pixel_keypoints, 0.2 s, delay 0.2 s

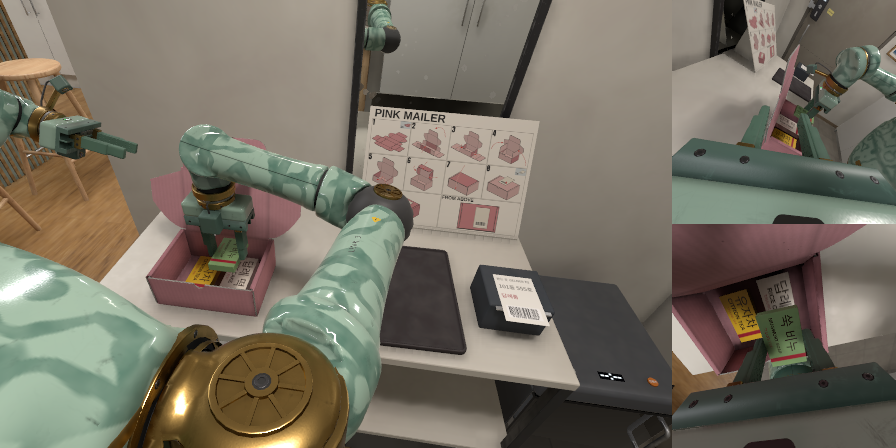R -208 51 684, -3 78 62, 99 11 -9, 49. L -418 -148 704, 94 28 18, 7 38 -92, 40. Base. Camera 597, 5 -78 -63

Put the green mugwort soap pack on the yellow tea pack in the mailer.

R344450532342522529373527532 L224358499 B500500500
